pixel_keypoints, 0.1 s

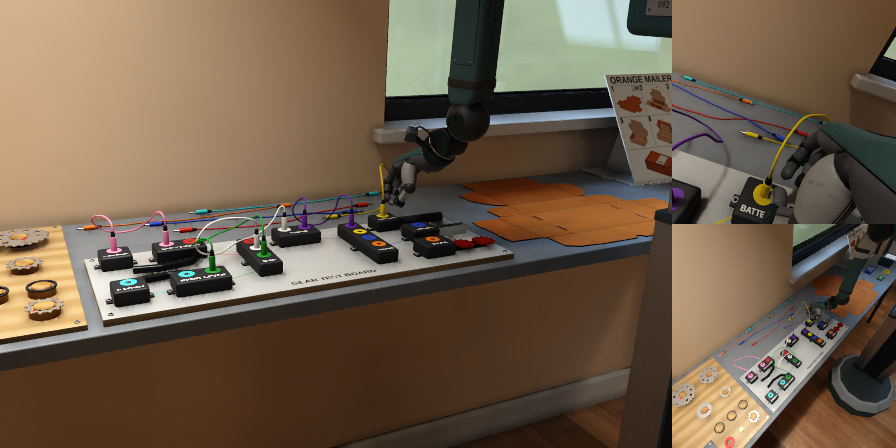R 104 -36 1330, -41 90 18, -26 -30 92, 5, tips 18 33 107, 18 61 108, 6 44 74. Base. Camera 426, 2 -95 -31

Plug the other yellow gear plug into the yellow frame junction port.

R581379498557466496552460500t500498500i500501500m500500500 B500500500
